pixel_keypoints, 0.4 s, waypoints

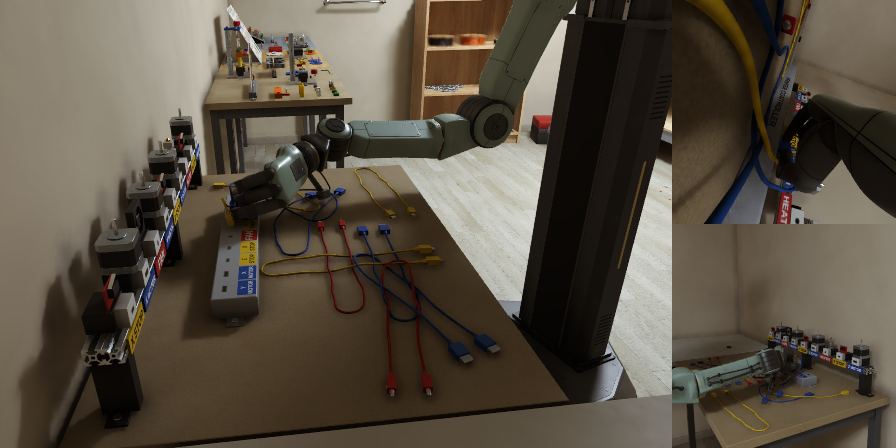R -192 -26 956, -92 38 -4, 17 32 -93, 3, tips 17 40 128, 24 71 132, 8 54 76, -13 52 67. Base. Camera 434, -1 -90 -43

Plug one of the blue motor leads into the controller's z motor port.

R455442502393478499393483505t508521489i505477485m500500500r500500501 B500500500
